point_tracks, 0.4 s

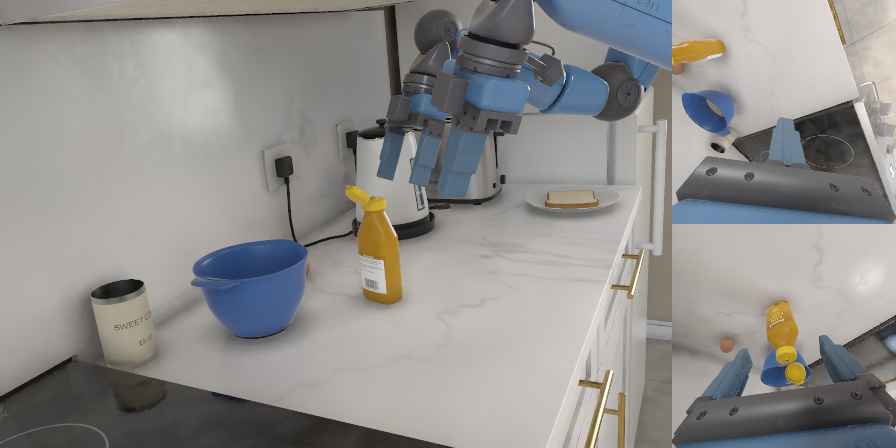R 104 -78 991, -24 97 6, 40 16 -90, 94. L 127 -44 683, -20 90 39, 31 44 -85, 0. Camera 408, -11 -95 -28
0: (420.6, 98.7, 0.984)
1: (384.1, 170.6, 1.043)
2: (420.3, 176.8, 0.940)
10: (484.8, 72.6, 0.637)
11: (457.0, 186.2, 0.675)
12: (448.3, 179.2, 0.692)

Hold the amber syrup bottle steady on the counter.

0: (437.0, 121.0, 1.028)
1: (385.4, 183.6, 1.061)
2: (428.1, 188.7, 0.963)
10: (446.4, 80.9, 0.717)
11: (401.7, 173.8, 0.761)
12: (395.5, 165.6, 0.776)
